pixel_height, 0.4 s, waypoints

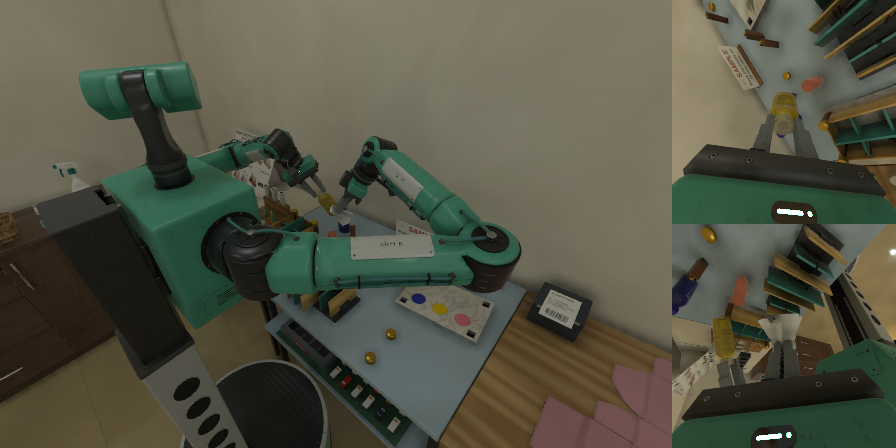R -18 468 769, -54 84 12, -13 6 -99, 3. L -89 486 917, 51 85 11, -86 51 4, 28. Base. Camera 772, -3 56 83, 100 6 0

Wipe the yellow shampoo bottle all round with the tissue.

R327206290501500500501 L306192296491486490472 B500500500
